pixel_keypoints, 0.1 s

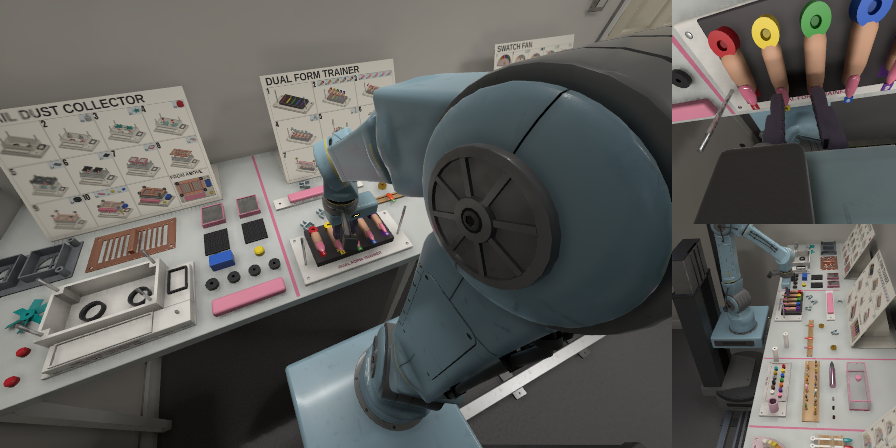R 6 20 553, -2 65 76, 92 -28 26, 27. Base. Camera 502, 0 -66 -75

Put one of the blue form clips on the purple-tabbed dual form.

R519427526502492526523481531 B500500500
